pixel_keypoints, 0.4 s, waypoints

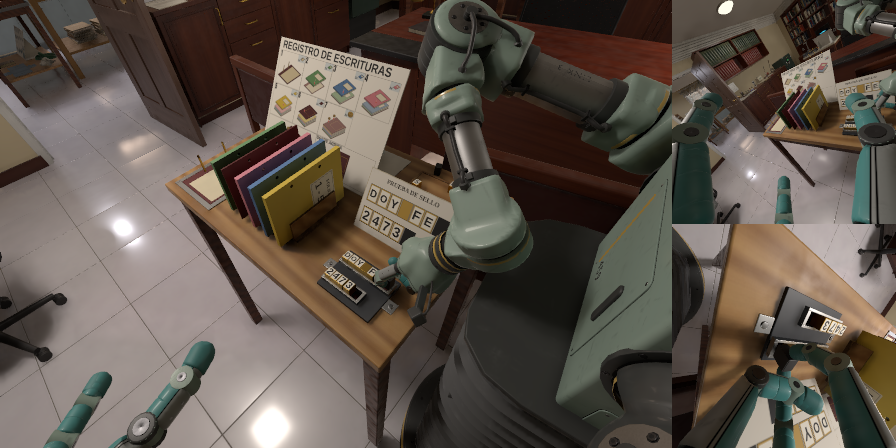R 103 104 595, -36 39 85, -57 -81 14, 27, tips 0 29 102, 15 8 147, -17 9 148. L -185 101 252, 7 -69 72, 100 1 -8, 142, tips 0 82 147, 71 -41 147, -71 -41 147. Camera 1411, -8 -68 -73

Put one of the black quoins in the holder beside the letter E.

R593553514559593512549571509t500500500i491499497m509499497 L131925500362699500168684500
